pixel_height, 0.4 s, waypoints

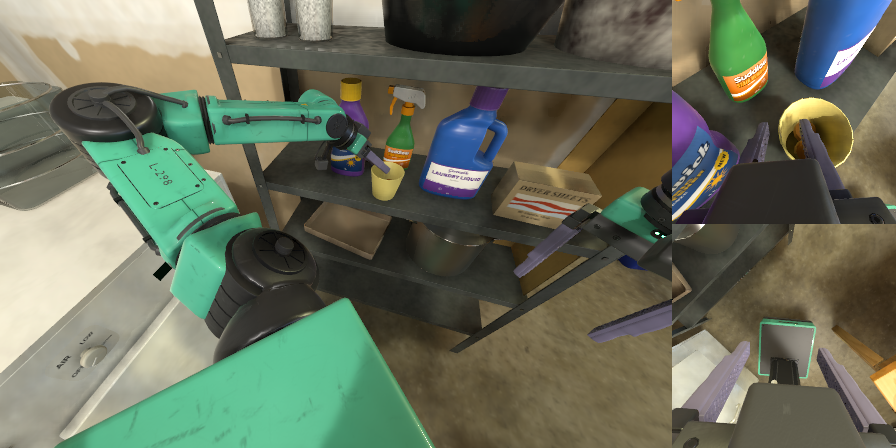R 276 265 117, 0 100 0, 46 0 -89, 80. L 116 339 512, 67 70 25, 47 -14 -87, 36. Camera 709, 0 75 67, 100 0 0

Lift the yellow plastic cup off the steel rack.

R560296443500500500500 L379164370500500500464
